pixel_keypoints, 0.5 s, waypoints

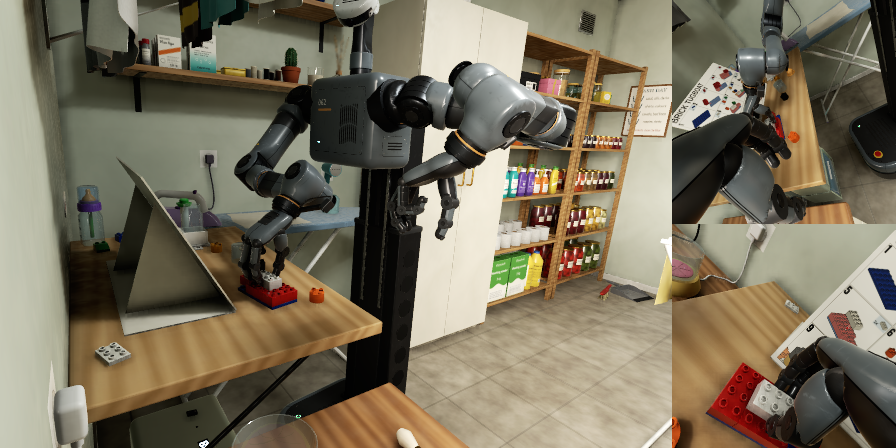R -148 107 819, -5 97 23, -74 12 -67, 27, tips 16 22 123, 25 65 125, 6 66 125, -14 42 56. L 149 5 669, -5 97 23, 81 17 -56, 47, tips 16 -15 124, 26 -79 125, 6 -79 125, -13 -41 67. Base. Camera 347, 5 -97 -23

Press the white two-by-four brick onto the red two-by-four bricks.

R430485498442563504416572492t500494500i501510500m500509500r500499503 L564422547574529537543515553t500501500i500499500m500500500r500500500 B500500500
